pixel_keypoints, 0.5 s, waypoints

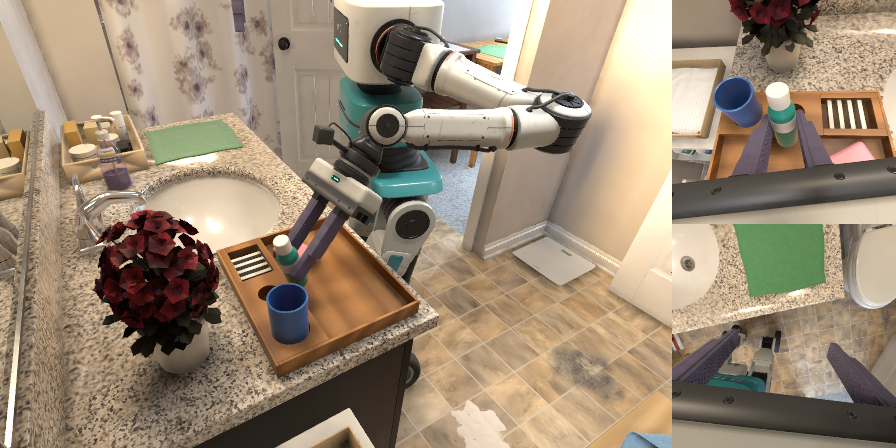R -265 -558 1130, 0 82 57, -16 -57 81, 128. L -70 64 653, -55 83 9, -61 -47 64, 33. Base. Camera 514, 0 -82 -57

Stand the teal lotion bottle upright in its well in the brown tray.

R398132500 L488485518428550490439574493 B500500500
